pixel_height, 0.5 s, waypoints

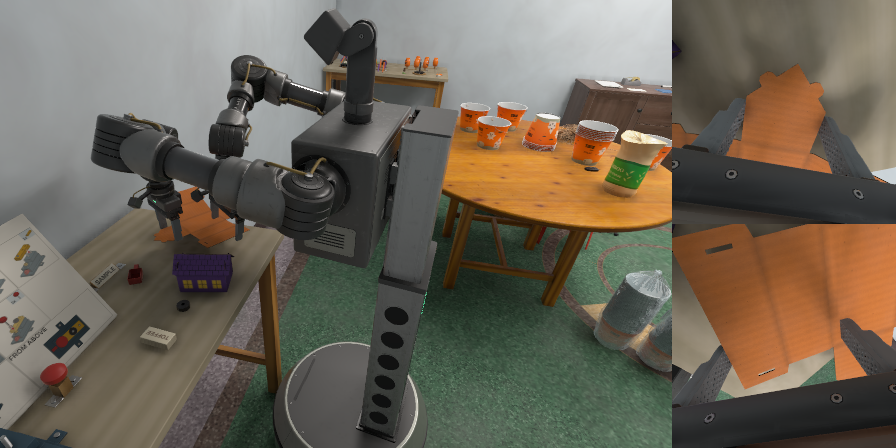R -303 641 972, -14 98 13, -72 -19 66, 110. L -460 644 940, 0 100 0, -74 0 67, 77. Base. Camera 712, 2 54 84, 100 -4 0

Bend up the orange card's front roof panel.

R219202133500500500500 L170229068500500500497 B500500500
